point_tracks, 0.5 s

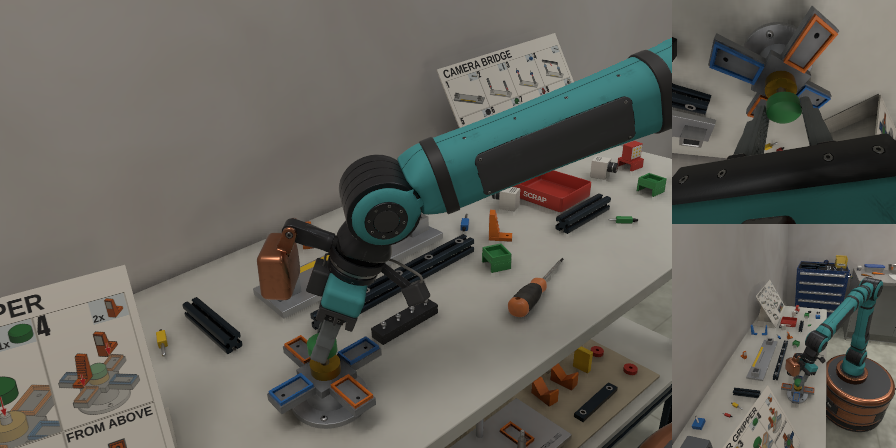R -16 155 814, -29 81 50, -14 48 -87, 39. Camera 620, -9 -88 -47
0: (350.4, 269.3, 0.754)
1: (326.1, 325.8, 0.840)
2: (319.0, 354.4, 0.789)

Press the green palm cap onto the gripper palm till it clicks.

0: (351.6, 274.2, 0.759)
1: (325.2, 339.0, 0.827)
2: (322.8, 348.8, 0.810)
